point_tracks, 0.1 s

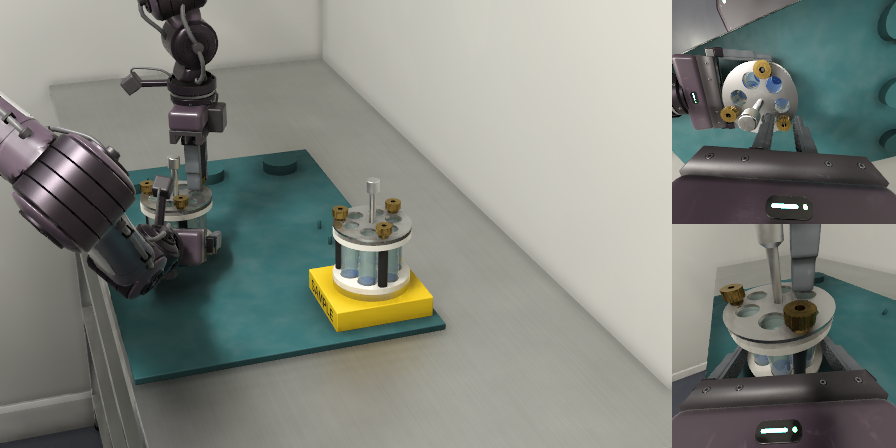R -233 20 1576, 5 -10 99, 100 3 -5, 103. L -204 -69 1572, 0 90 44, 11 -44 89, 27. Base. Camera 748, 0 -90 -44
0: (159.8, 246.9, 1.456)
1: (136.2, 235.6, 1.579)
2: (218.6, 237.8, 1.573)
10: (192.0, 98.8, 1.519)
11: (200.0, 169.6, 1.593)
12: (192.9, 182.4, 1.551)
base: (0.000, 0.000, 0.000)

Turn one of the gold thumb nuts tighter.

0: (160.0, 246.9, 1.456)
1: (139.0, 235.7, 1.578)
2: (215.9, 237.7, 1.572)
10: (192.1, 98.6, 1.518)
11: (198.0, 173.0, 1.581)
12: (195.0, 178.5, 1.563)
